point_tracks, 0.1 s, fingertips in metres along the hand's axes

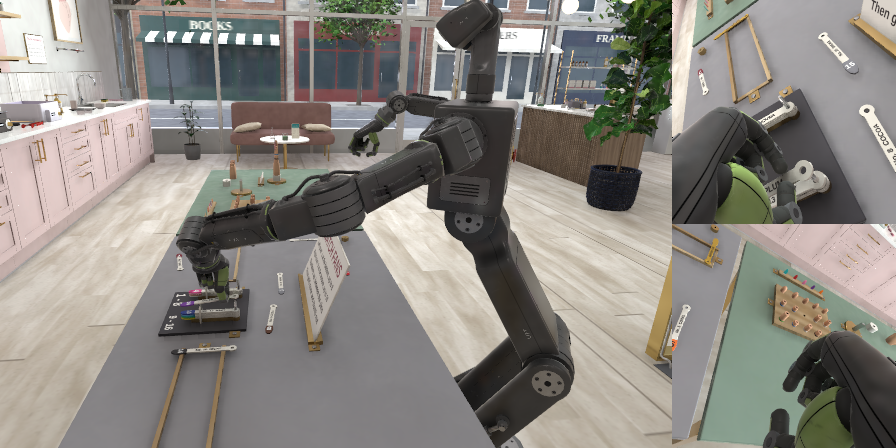R 98 -237 1626, -3 95 32, -98 -9 17, 8, tips 18 30 107, 18 63 108, 6 43 74, -10 41 66, -21 39 60. L -252 172 1042, 10 94 33, 19 31 -93, 2, tips 17 -34 107, 19 -56 108, 7 -44 67, -10 -41 60, -22 -41 54. Base. Camera 561, 2 -95 -32
0: (364.0, 122.4, 1.587)
1: (366.3, 156.8, 1.624)
2: (358.5, 156.3, 1.628)
3 thumb: (0.018, 0.030, 0.107)
4 index: (0.018, 0.063, 0.108)
5 middle: (0.006, 0.043, 0.074)
6 ring: (-0.010, 0.041, 0.066)
7 little: (-0.021, 0.039, 0.060)
10: (215.0, 250.2, 1.001)
11: (224.6, 300.6, 1.031)
12: (225.0, 296.2, 1.052)
13 thumb: (0.017, -0.034, 0.107)
14 index: (0.019, -0.056, 0.108)
15 middle: (0.007, -0.044, 0.067)
16 ring: (-0.010, -0.041, 0.060)
17 little: (-0.022, -0.041, 0.054)
base: (0.000, 0.000, 0.000)

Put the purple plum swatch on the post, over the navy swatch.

3 thumb: (0.018, 0.029, 0.107)
5 middle: (0.006, 0.044, 0.074)
6 ring: (-0.010, 0.041, 0.065)
7 little: (-0.021, 0.039, 0.059)
10: (215.7, 254.2, 1.005)
11: (225.1, 304.1, 1.036)
12: (225.4, 300.0, 1.054)
13 thumb: (0.017, -0.036, 0.105)
14 index: (0.019, -0.053, 0.106)
17 little: (-0.021, -0.040, 0.055)
